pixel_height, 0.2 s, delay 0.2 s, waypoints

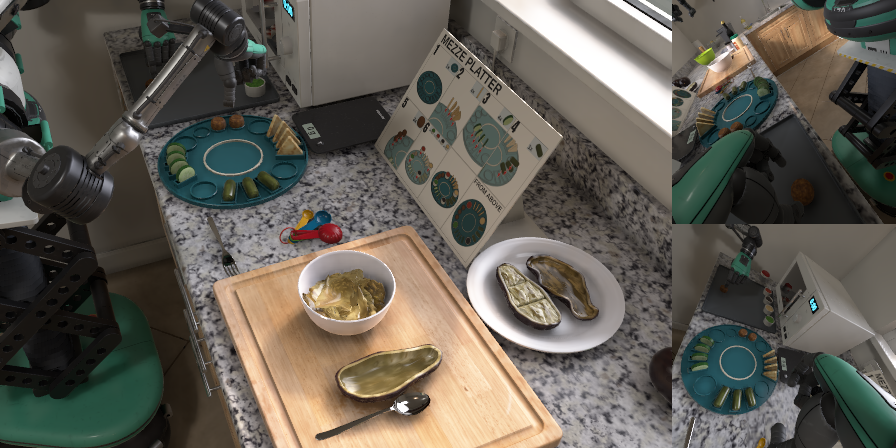R -179 683 1087, 0 100 0, 12 0 99, 29, tips 16 16 107, 16 78 108, 6 43 75, -10 41 66, -21 39 59. L -460 906 1568, -15 99 -7, -35 1 94, 30, tips 15 -16 124, 15 -78 125, 6 -43 74, -10 -40 66, -22 -39 59. Base. Camera 973, 0 67 74, 100 0 0

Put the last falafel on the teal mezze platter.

R235094290500500500499t500501500m500500500r500500499l500500500 L151081025500500500499t500501500m500500500r500500500l500500499 B500500500
